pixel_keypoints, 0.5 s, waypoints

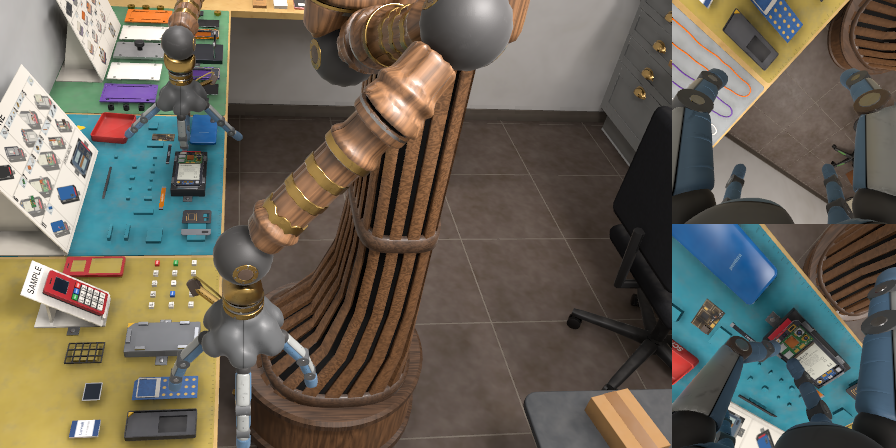R -407 -227 1822, -9 76 65, 10 65 -75, 20, tips 0 -20 179, 143 0 161, 0 19 179, -146 0 157. L -151 257 1103, -8 76 64, -9 -65 75, 195, tips 0 110 179, 110 0 179, 0 -110 179, -110 0 179. Base. Camera 1937, 9 -76 -64

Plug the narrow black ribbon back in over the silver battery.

R329313521334355532331385507t500470500i504500496m500532500r500500500 L407660500408657500407819500 B500500500
